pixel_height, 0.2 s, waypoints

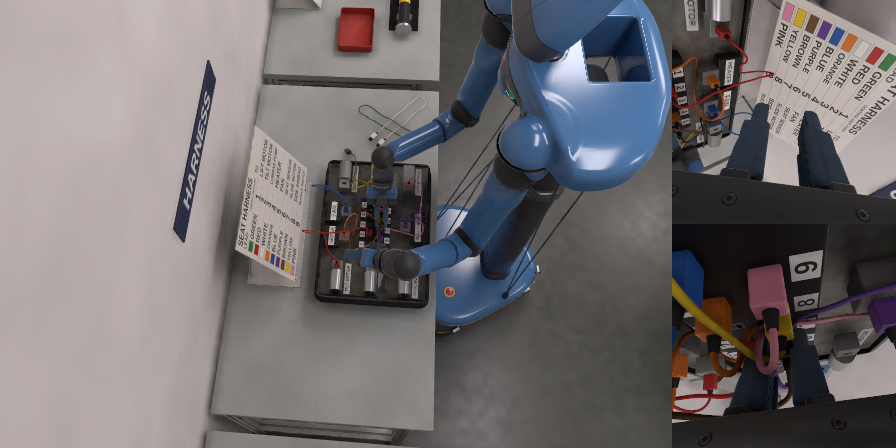R 67 1845 814, -3 76 -65, 100 -1 -5, 17. L -22 1634 620, -62 68 39, -76 -65 -6, 28. Base. Camera 1986, -4 91 40, 100 4 0

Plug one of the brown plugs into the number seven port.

R380223132501500499483 L352254352500500500500 B500500500
